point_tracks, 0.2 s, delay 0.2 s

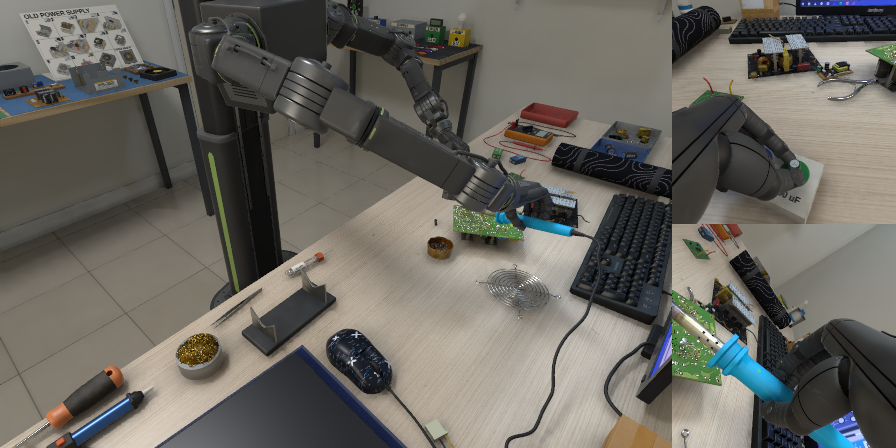R 365 -9 770, 48 70 54, 67 -68 29, 16, tips 12 23 104, 18 51 106, 3 51 105, -11 50 102, -23 47 92. L 327 -146 1118, -17 99 -2, -96 -16 23, 0, tips 13 -30 105, 13 -48 106, 6 -37 57, -8 -35 50, -18 -34 46. Base. Camera 553, -1 -82 -57
0: (510.0, 170.2, 0.706)
1: (520.2, 224.6, 0.765)
2: (530.3, 212.0, 0.775)
3: (0.012, 0.023, 0.104)
4: (0.018, 0.051, 0.106)
5: (0.003, 0.051, 0.105)
6: (-0.011, 0.050, 0.102)
7: (-0.023, 0.047, 0.092)
10: (459.8, 128.3, 1.120)
11: (449.0, 170.1, 1.121)
12: (456.4, 171.1, 1.116)
13: (0.013, -0.030, 0.105)
14: (0.013, -0.048, 0.106)
15: (0.006, -0.037, 0.057)
16: (-0.008, -0.035, 0.050)
17: (-0.018, -0.034, 0.046)
base: (0.000, 0.000, 0.000)

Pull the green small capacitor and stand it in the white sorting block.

0: (509.9, 170.0, 0.706)
1: (522.4, 221.7, 0.767)
2: (528.1, 214.4, 0.773)
3: (0.011, 0.037, 0.100)
4: (0.017, 0.042, 0.103)
5: (0.004, 0.048, 0.104)
6: (-0.010, 0.047, 0.102)
7: (-0.023, 0.048, 0.092)
10: (459.7, 129.1, 1.122)
11: (448.9, 170.9, 1.122)
12: (456.3, 171.9, 1.117)
13: (0.013, -0.035, 0.103)
14: (0.014, -0.043, 0.105)
15: (0.005, -0.037, 0.057)
16: (-0.008, -0.034, 0.051)
